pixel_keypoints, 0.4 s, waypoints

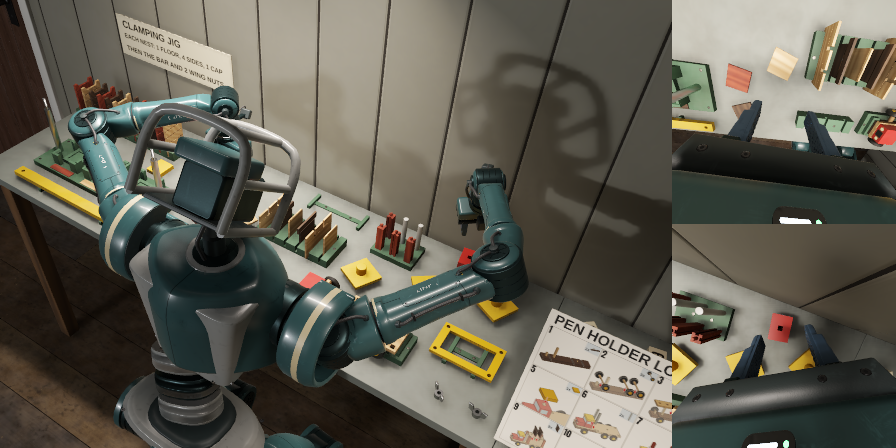R 340 12 1507, 10 47 88, 99 -8 -7, 57. L -260 -122 1570, -4 73 68, 79 44 -42, 60. Base. Camera 1983, 4 -73 -68

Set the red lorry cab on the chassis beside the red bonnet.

R637508537619529541649544531 L390367506406436506382417505 B500500500
